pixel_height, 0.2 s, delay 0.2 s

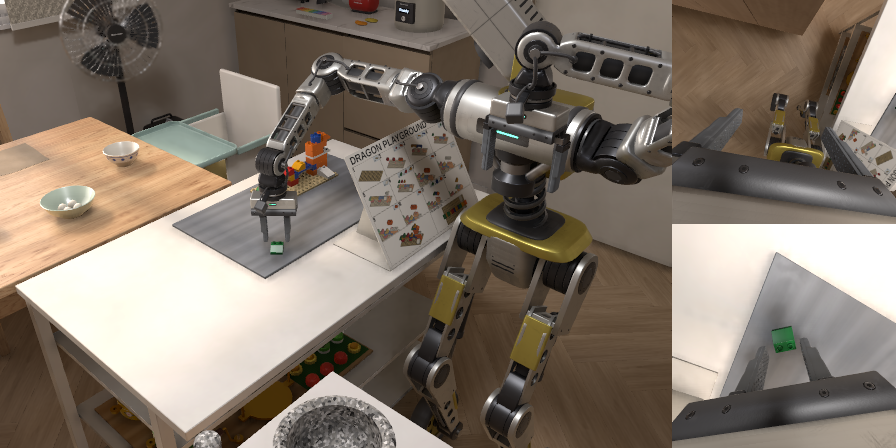R -163 872 1378, 0 100 0, -100 0 4, 44. L 295 478 943, 0 100 0, -72 0 69, 110. Base. Camera 924, -1 52 85, 100 1 0

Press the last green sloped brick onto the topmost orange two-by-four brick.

R276242031500500500500 L518172446 B500500500
